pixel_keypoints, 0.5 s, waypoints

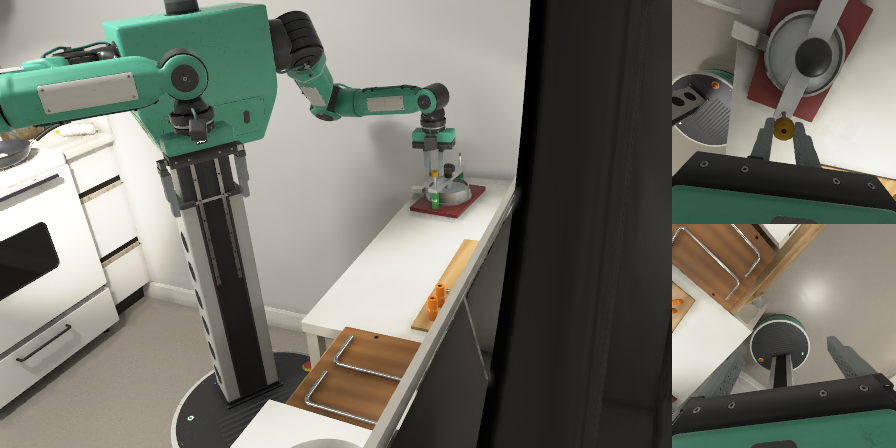R -211 -42 955, 11 89 43, -87 29 -39, 110. L 280 -150 1609, 11 89 44, 92 8 -39, 25. Base. Camera 724, -11 -89 -43

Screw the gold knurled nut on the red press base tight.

R360359500 L596359500598421500596418500 B500500500
